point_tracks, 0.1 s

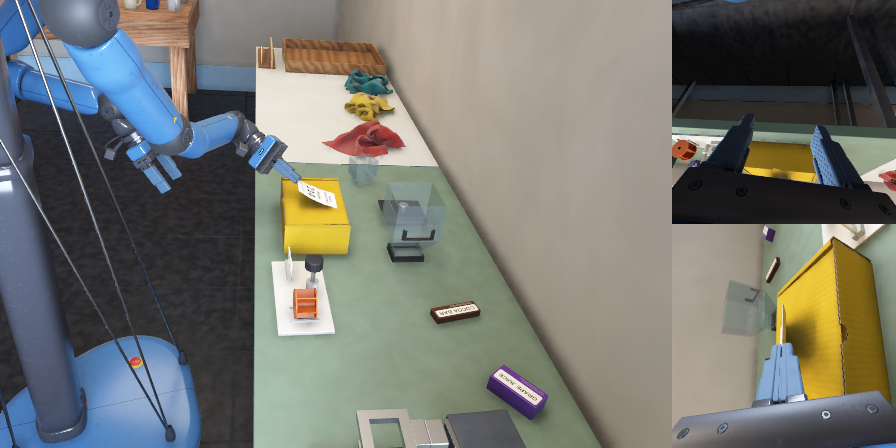R -106 -120 1481, 75 64 -16, -61 76 22, 0. L -431 -113 1472, 48 78 40, 13 -52 84, 66. Base. Camera 837, 9 -84 -54
0: (260.7, 148.3, 1.500)
1: (296.6, 173.8, 1.479)
2: (292.0, 179.8, 1.483)
10: (139.7, 140.8, 1.423)
11: (174.7, 172.1, 1.508)
12: (162.1, 187.2, 1.436)
base: (0.000, 0.000, 0.000)

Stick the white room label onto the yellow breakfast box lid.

0: (259.0, 152.4, 1.506)
1: (294.8, 177.8, 1.485)
2: (290.2, 183.9, 1.489)
10: (139.9, 140.7, 1.423)
11: (174.9, 172.1, 1.508)
12: (162.3, 187.2, 1.435)
